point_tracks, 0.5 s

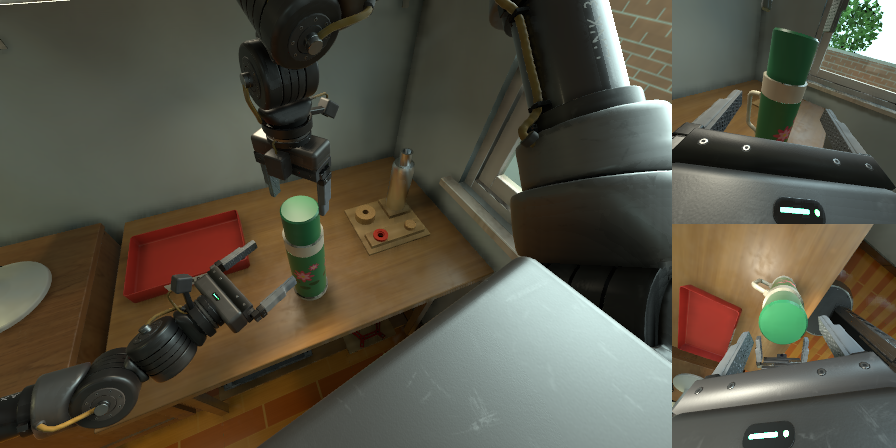R -67 -47 481, 0 65 76, 89 35 -30, 92. L -129 78 524, 68 -56 48, 74 51 -44, 110. Base. Camera 660, 0 -65 -76
0: (288.5, 136.4, 0.390)
1: (271.7, 187.0, 0.498)
2: (325.1, 207.2, 0.464)
10: (212.9, 307.3, 0.467)
11: (290.5, 283.9, 0.496)
12: (248.3, 245.0, 0.553)
base: (0.000, 0.000, 0.000)

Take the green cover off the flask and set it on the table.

0: (289.4, 148.5, 0.406)
1: (273.0, 194.9, 0.514)
2: (324.6, 215.0, 0.481)
10: (228.2, 295.7, 0.482)
11: (302.7, 273.8, 0.511)
12: (260.4, 236.8, 0.568)
